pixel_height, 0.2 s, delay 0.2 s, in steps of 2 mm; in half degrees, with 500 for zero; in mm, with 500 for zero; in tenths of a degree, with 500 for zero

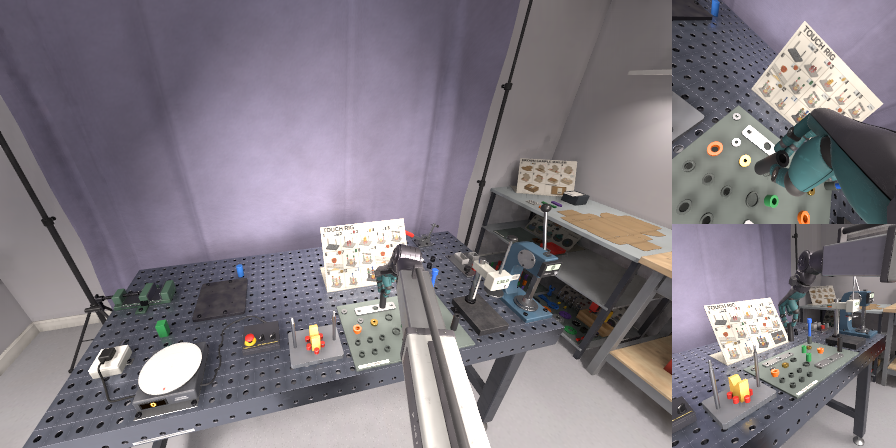R 172 674 749, 2 100 -9, -26 10 96, 16, tips 15 31 122, 24 62 123, 7 63 123, -8 29 64, -17 31 56. Base. Camera 1720, 0 47 88, 100 0 0

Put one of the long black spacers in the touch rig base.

R359289540500501500485t501517494i499493499m499491496r500500499l501500502 B500500500
